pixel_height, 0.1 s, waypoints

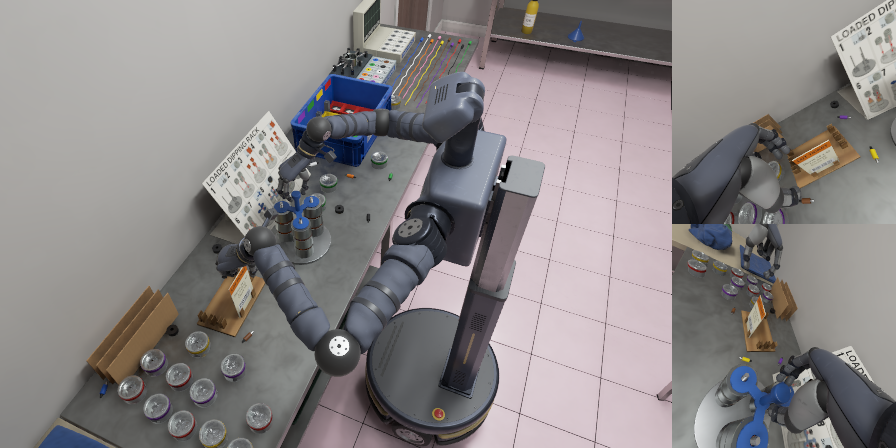R -166 1069 1108, 0 100 -2, -87 -1 -50, 33, tips 16 22 125, 24 69 126, 6 71 125, -10 42 57, -22 41 52. L -295 1053 802, 4 99 9, 95 0 -32, 48, tips 15 -15 125, 24 -78 125, 7 -77 126, -10 -40 66, -21 -39 59. Base. Camera 1305, -3 74 67, 100 4 0

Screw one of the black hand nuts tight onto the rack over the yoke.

R294190249500500500510t499495500i500507500m500504500r500498507l501498506 L240269252500499500494t500498500i500502500m500501500r500500501l501500500
